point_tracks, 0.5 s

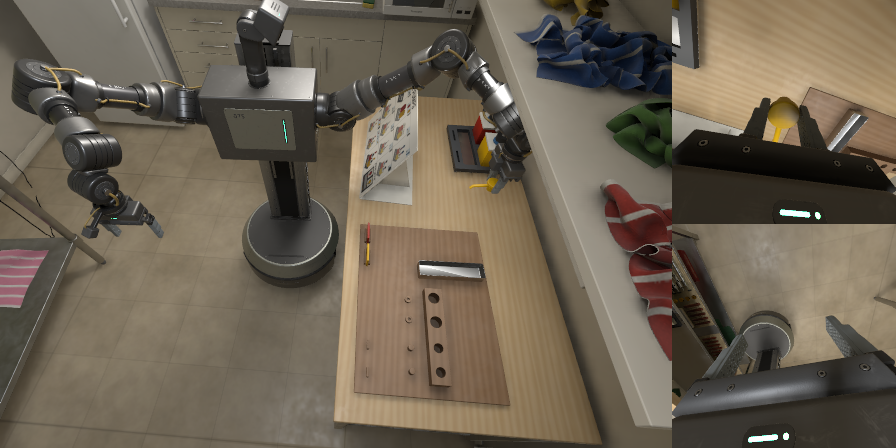R -555 23 919, -2 54 84, -100 -3 0, 110. L 491 -124 1020, -2 55 83, 4 83 -55, 38. Base. Camera 949, 2 -55 -84
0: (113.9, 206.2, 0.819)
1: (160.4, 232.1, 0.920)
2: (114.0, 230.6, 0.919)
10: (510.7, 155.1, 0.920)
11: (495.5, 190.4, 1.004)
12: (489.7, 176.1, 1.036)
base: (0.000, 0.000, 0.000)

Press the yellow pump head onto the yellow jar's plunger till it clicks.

0: (113.9, 206.1, 0.819)
1: (160.4, 232.0, 0.920)
2: (114.0, 230.5, 0.919)
10: (524.6, 120.2, 0.955)
11: (507.9, 155.8, 1.042)
12: (503.7, 144.9, 1.069)
